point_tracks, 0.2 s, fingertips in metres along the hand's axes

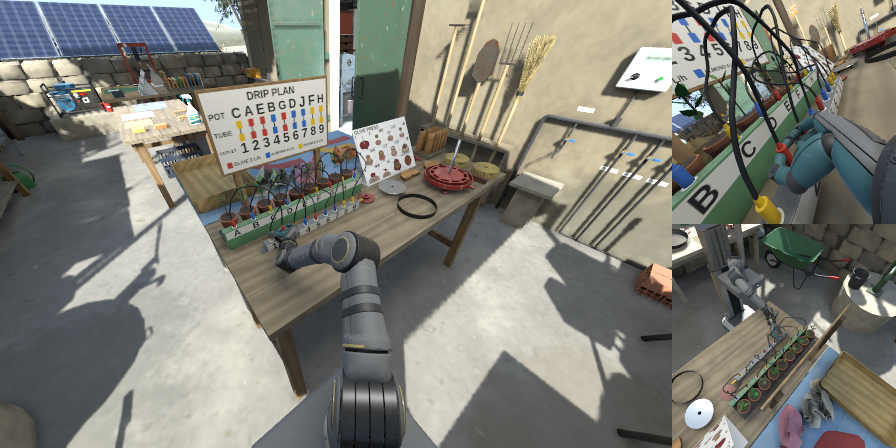R -215 15 933, -70 -23 67, 69 -46 56, 1, tips 15 29 89, 16 48 91, 6 37 53. Base. Head -39 39. Camera 1506, 0 -77 -63
0: (298.6, 234.7, 0.852)
1: (278.1, 228.0, 0.927)
2: (282.4, 225.5, 0.939)
3 thumb: (0.015, 0.029, 0.089)
4 index: (0.016, 0.048, 0.091)
5 middle: (0.006, 0.037, 0.053)
base: (0.000, 0.000, 0.000)
head: (-0.675, 0.686)

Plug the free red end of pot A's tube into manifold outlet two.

0: (298.8, 236.2, 0.857)
1: (278.4, 229.4, 0.932)
2: (282.5, 227.0, 0.943)
3 thumb: (0.017, 0.042, 0.083)
4 index: (0.019, 0.033, 0.081)
5 middle: (0.006, 0.038, 0.052)
